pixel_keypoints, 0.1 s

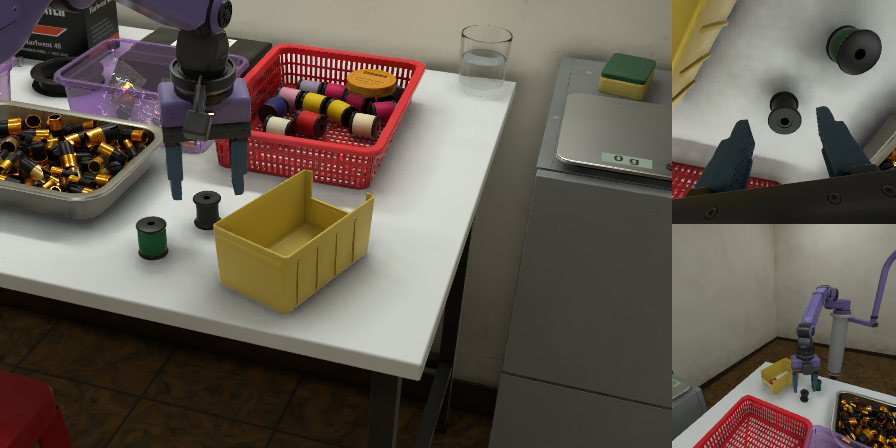R -149 -48 1036, -6 79 62, -97 9 -22, 60. Camera 567, 3 -85 -53

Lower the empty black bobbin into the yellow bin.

R369325512
